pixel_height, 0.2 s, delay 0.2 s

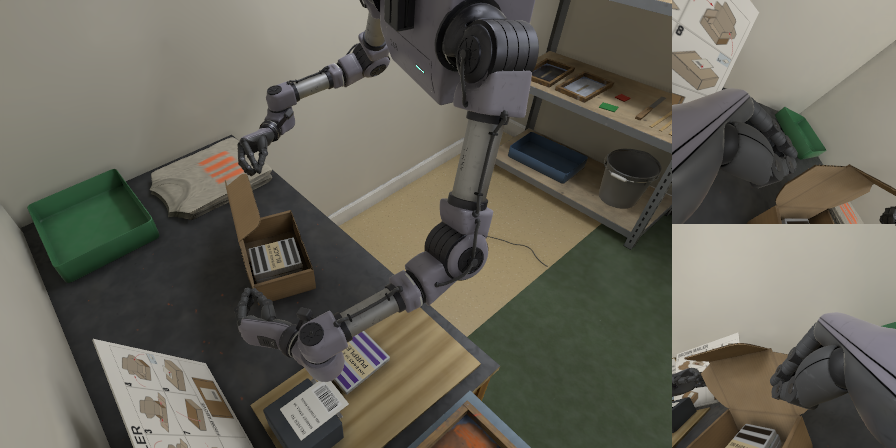R -266 769 1005, 14 39 -91, -88 -38 -30, 0, tips 13 38 125, 20 47 124, 5 50 126, -11 51 122, -29 52 110. L -229 793 595, -30 7 95, 95 -2 30, 0, tips 15 -41 123, 21 -51 125, 5 -50 125, -11 -51 122, -36 -86 110. Base. Camera 978, -4 70 71, 100 6 0

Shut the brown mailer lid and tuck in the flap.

R243165198484495471501t502504499i500504501m500500499r500500500l500500500 L250294185500500500501t501497499i500502499m500500499r500500500l500500500 B500500500
